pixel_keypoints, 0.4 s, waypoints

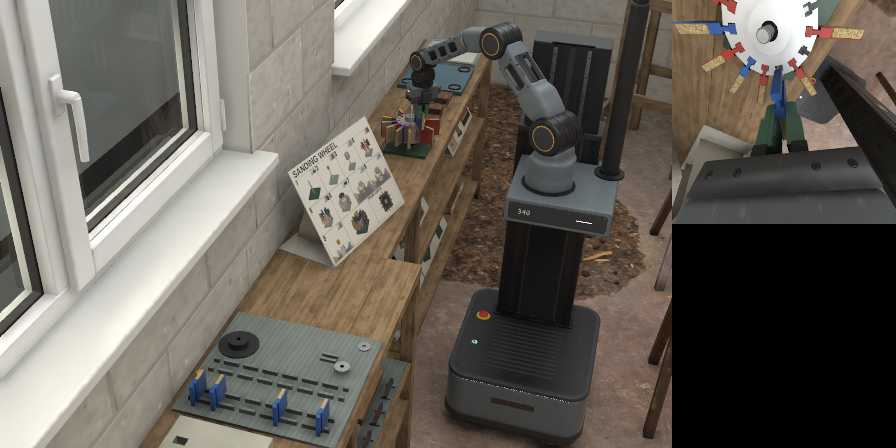R 283 -370 2996, -1 85 53, 95 -17 28, 10. Base. Camera 1437, 0 -85 -53

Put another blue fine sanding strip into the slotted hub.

R583306509579355510584354509 B500500500
